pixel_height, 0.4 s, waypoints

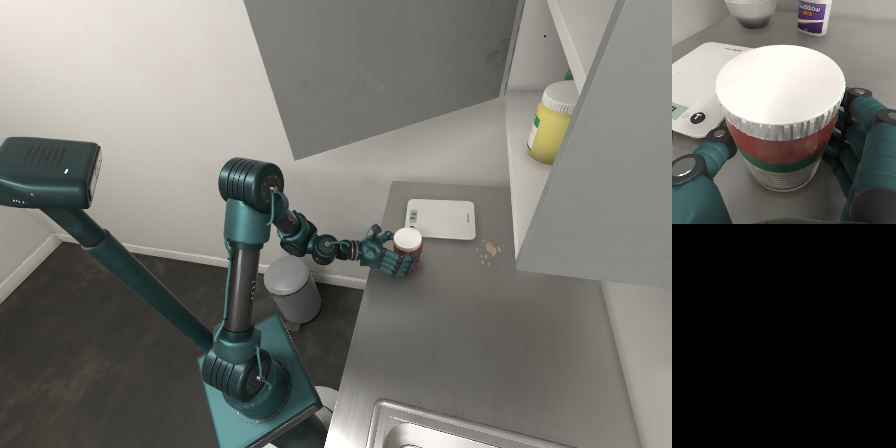R 77 821 616, 94 31 11, 11 0 -99, 75, tips 0 -48 144, 35 42 147, 12 45 147, -12 44 147, -35 44 147. Camera 875, -12 73 67, 99 17 0

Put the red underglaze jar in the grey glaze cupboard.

R406242098500500500485t500533494i500485498m500484499r500484499l500485499
